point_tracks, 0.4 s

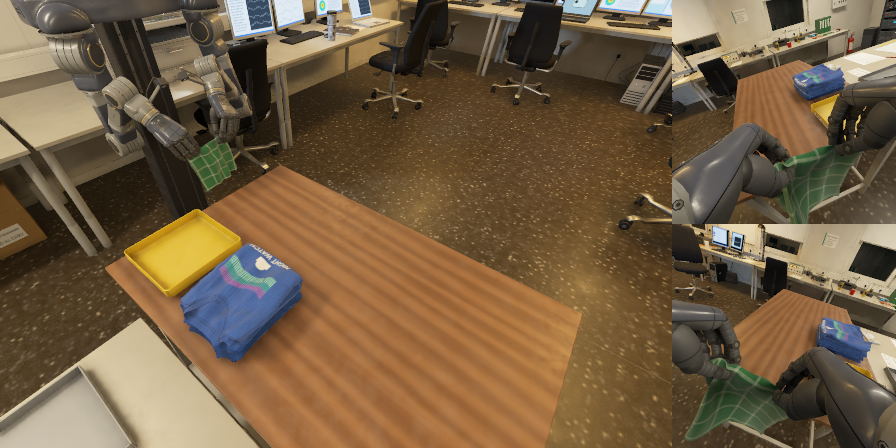R -448 -233 1040, 28 49 83, 78 39 -49, 0, tips 19 41 123, 20 56 125, 4 54 124, -13 50 121, -28 52 109. L -388 -284 1096, -22 90 37, -78 -39 49, 0, tips 17 -40 123, 21 -55 125, 4 -54 125, -13 -49 122, -28 -51 109. Base. Camera 1514, 1 -73 -68
0: (166.9, 121.1, 0.941)
1: (191.6, 148.5, 1.045)
2: (195.2, 150.3, 1.035)
3: (0.019, 0.041, 0.123)
4: (0.020, 0.056, 0.125)
5: (0.004, 0.054, 0.124)
6: (-0.013, 0.050, 0.121)
7: (-0.028, 0.052, 0.109)
10: (221.7, 100.3, 1.051)
11: (216.7, 137.1, 1.101)
12: (220.4, 138.7, 1.091)
13: (0.017, -0.040, 0.123)
14: (0.021, -0.055, 0.125)
15: (0.004, -0.054, 0.125)
16: (-0.013, -0.049, 0.122)
17: (-0.028, -0.051, 0.109)
base: (0.000, 0.000, 0.000)

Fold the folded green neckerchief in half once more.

0: (179.0, 124.5, 0.964)
1: (200.4, 150.2, 1.071)
2: (204.1, 152.3, 1.062)
3: (0.017, 0.054, 0.118)
4: (0.020, 0.047, 0.122)
5: (0.004, 0.052, 0.123)
6: (-0.013, 0.051, 0.121)
10: (231.0, 103.8, 1.072)
11: (224.4, 138.8, 1.126)
12: (228.2, 140.8, 1.117)
13: (0.017, -0.054, 0.118)
14: (0.020, -0.045, 0.121)
15: (0.004, -0.051, 0.123)
16: (-0.013, -0.050, 0.122)
